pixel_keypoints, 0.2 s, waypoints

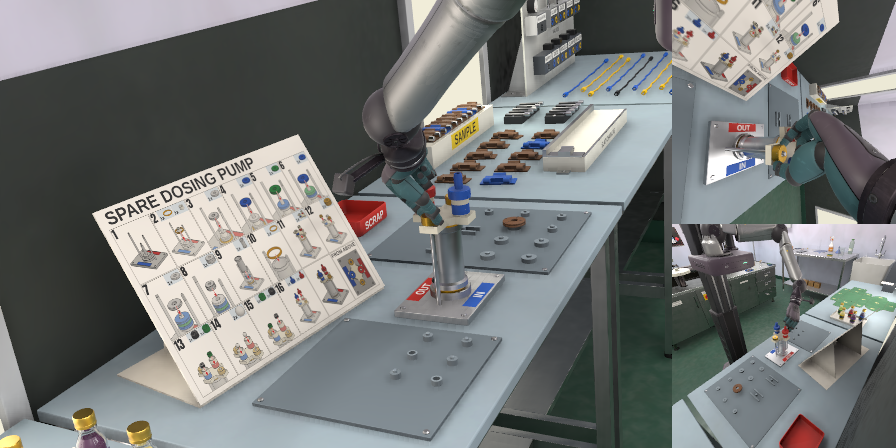R 139 -13 1241, 57 70 43, -35 -26 90, 12, tips 12 27 124, 15 64 124, 6 44 64, -10 41 57, -22 41 52. Base. Camera 1369, -13 -94 -32

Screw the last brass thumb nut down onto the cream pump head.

R545397509593489503589483495t503509498i500495499m500501499r500500500l501500500 B500500500
